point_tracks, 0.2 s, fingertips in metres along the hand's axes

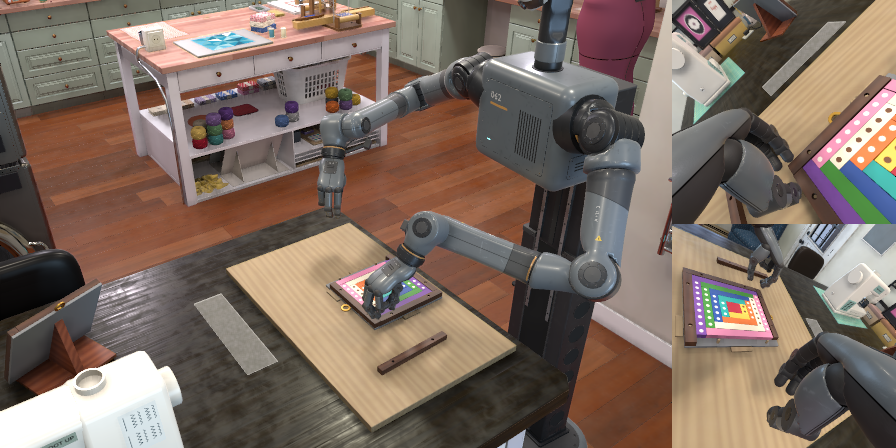R 1 -39 1719, 3 85 52, -20 51 -84, 24, tips 17 27 123, 25 67 125, 6 67 124, -13 40 66. L 109 192 1461, 6 84 54, 91 -27 31, 25, tips 17 -26 123, 25 -67 125, 6 -67 125, -13 -40 66. Base. Camera 997, -2 -85 -52
0: (334.0, 168.5, 1.657)
1: (336.8, 204.5, 1.737)
2: (333.6, 212.5, 1.701)
3 thumb: (0.017, 0.027, 0.123)
4 index: (0.025, 0.067, 0.125)
5 middle: (0.006, 0.067, 0.124)
6 ring: (-0.013, 0.040, 0.066)
10: (381.2, 264.3, 1.396)
11: (390.9, 303.5, 1.468)
12: (373.6, 309.4, 1.454)
13 thumb: (0.017, -0.026, 0.123)
14 index: (0.025, -0.067, 0.125)
15 middle: (0.006, -0.067, 0.125)
16 ring: (-0.013, -0.040, 0.066)
base: (0.000, 0.000, 0.000)

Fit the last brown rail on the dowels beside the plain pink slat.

0: (334.0, 168.8, 1.656)
1: (336.7, 204.8, 1.737)
2: (333.5, 212.7, 1.701)
3 thumb: (0.017, 0.027, 0.124)
4 index: (0.025, 0.066, 0.125)
5 middle: (0.006, 0.066, 0.124)
6 ring: (-0.013, 0.041, 0.066)
10: (393.6, 275.1, 1.362)
11: (403.5, 315.7, 1.431)
12: (384.5, 319.7, 1.423)
14 index: (0.026, -0.068, 0.125)
